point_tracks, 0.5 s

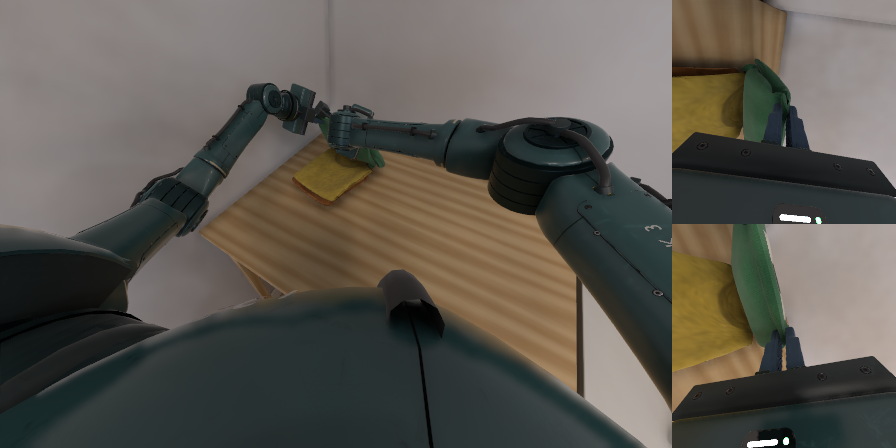R 69 -249 618, 26 -34 91, 35 -84 -41, 7. L -47 -321 675, 54 -19 82, 34 -84 -42, 7. Base. Head 14 53. Camera 1276, 0 -61 -79
0: (352.0, 131.5, 0.510)
1: (358.2, 137.7, 0.624)
2: (362.1, 127.9, 0.613)
10: (291.3, 107.5, 0.577)
11: (320.7, 111.9, 0.670)
12: (317.9, 121.4, 0.681)
base: (0.000, 0.000, 0.000)
head: (0.248, 0.919)

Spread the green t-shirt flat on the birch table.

0: (345.4, 143.4, 0.513)
1: (352.5, 147.9, 0.627)
2: (356.4, 138.3, 0.616)
10: (285.9, 117.6, 0.580)
11: (315.7, 121.2, 0.673)
12: (313.0, 130.2, 0.684)
